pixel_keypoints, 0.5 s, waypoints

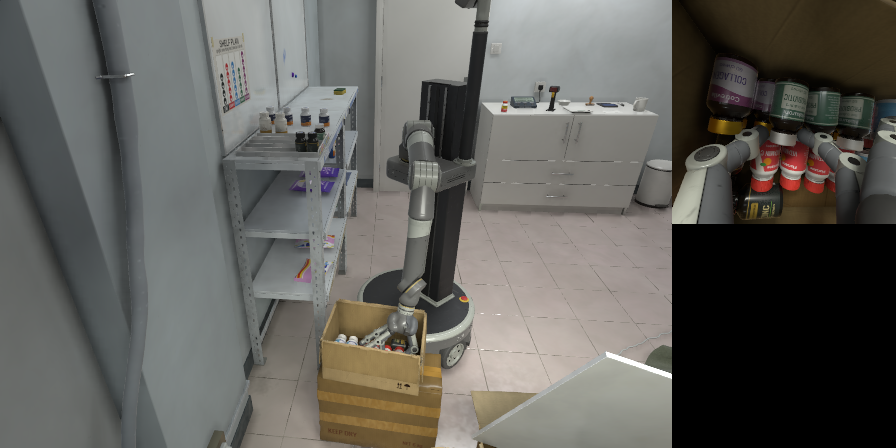R 216 491 1509, -21 97 14, -98 -21 3, 38, tips 0 -33 176, 30 122 159, 0 28 178, -30 124 157. Base. Camera 1577, -3 -89 -46

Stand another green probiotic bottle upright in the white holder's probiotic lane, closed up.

R564650499561697500552693499t500506499i500500500m500494499r500496504 B500500499
